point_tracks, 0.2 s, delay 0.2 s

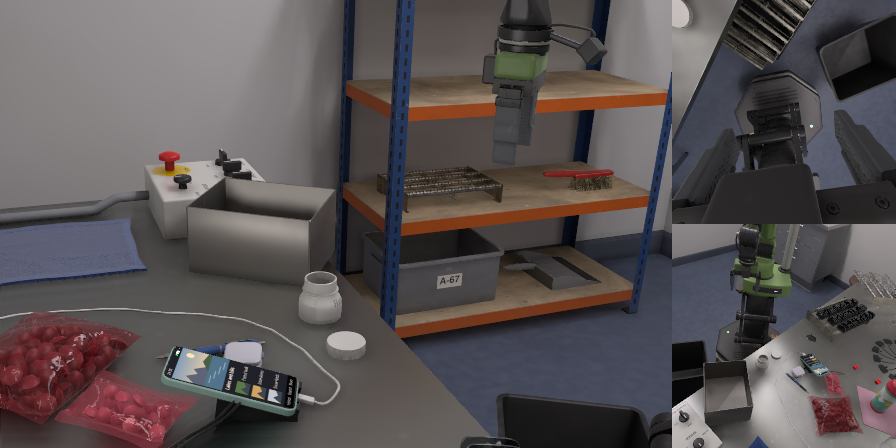R 233 -104 1041, -3 93 36, 41 -31 86, 94. Camera 1271, 3 -93 -35
0: (522.1, 51.3, 0.998)
1: (502.4, 154.0, 0.992)
2: (520.9, 134.1, 1.090)

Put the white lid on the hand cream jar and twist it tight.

0: (518.6, 77.9, 1.010)
1: (499.0, 179.5, 1.004)
2: (517.7, 157.6, 1.102)
